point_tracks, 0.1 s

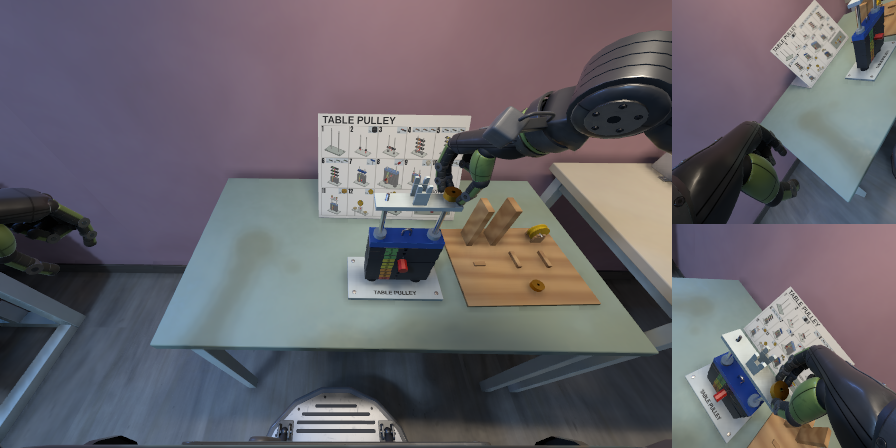R 200 -56 426, 0 67 74, -36 -69 62, 22, tips 14 28 124, 24 65 125, 6 65 125, -10 40 65, -21 39 59. L -396 43 371, 1 66 75, -43 68 -59, 23, tips 15 -20 125, 15 -74 125, 6 -43 74, -10 -40 66, -21 -39 60. Base. Head 0 49. Camera 583, 0 -66 -75
0: (484.3, 121.6, 0.337)
1: (461.3, 197.9, 0.413)
2: (445.0, 182.7, 0.439)
3: (0.014, 0.028, 0.124)
4: (0.024, 0.065, 0.125)
5: (0.006, 0.065, 0.125)
6: (-0.010, 0.040, 0.065)
7: (-0.021, 0.039, 0.059)
10: (-19.5, 190.6, 0.281)
11: (51.6, 263.3, 0.358)
12: (82.6, 241.3, 0.384)
13: (0.015, -0.020, 0.125)
14: (0.015, -0.074, 0.125)
15: (0.006, -0.043, 0.074)
16: (-0.010, -0.040, 0.066)
17: (-0.021, -0.039, 0.060)
base: (0.000, 0.000, 0.000)
head: (0.001, 0.848)

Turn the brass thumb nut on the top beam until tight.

0: (483.8, 121.7, 0.337)
1: (454.5, 195.1, 0.418)
2: (450.7, 185.1, 0.435)
3: (0.018, 0.048, 0.118)
4: (0.023, 0.058, 0.123)
5: (0.006, 0.054, 0.122)
6: (-0.010, 0.040, 0.062)
7: (-0.020, 0.039, 0.056)
10: (-19.6, 190.8, 0.281)
11: (51.6, 263.4, 0.358)
12: (82.4, 241.6, 0.384)
16: (-0.010, -0.040, 0.065)
